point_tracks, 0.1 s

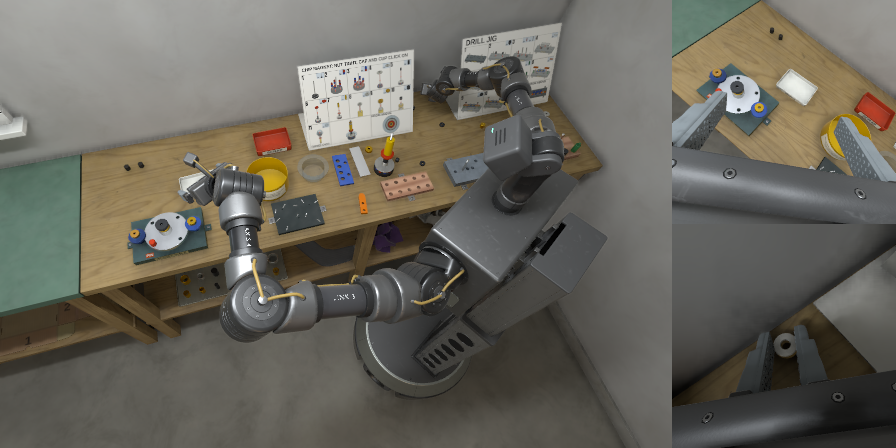R 424 -596 1726, 9 -36 93, 99 16 -4, 22. L -343 -111 993, -58 -17 80, 69 -62 37, 108. Base. Camera 1244, 4 -48 -88
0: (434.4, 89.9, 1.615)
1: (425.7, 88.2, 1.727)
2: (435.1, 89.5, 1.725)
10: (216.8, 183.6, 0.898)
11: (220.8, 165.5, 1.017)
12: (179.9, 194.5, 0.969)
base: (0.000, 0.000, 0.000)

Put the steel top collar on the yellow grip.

0: (437.3, 86.8, 1.584)
1: (429.5, 85.6, 1.696)
2: (434.0, 86.0, 1.696)
10: (216.8, 183.8, 0.897)
11: (220.8, 165.6, 1.017)
12: (179.9, 194.6, 0.969)
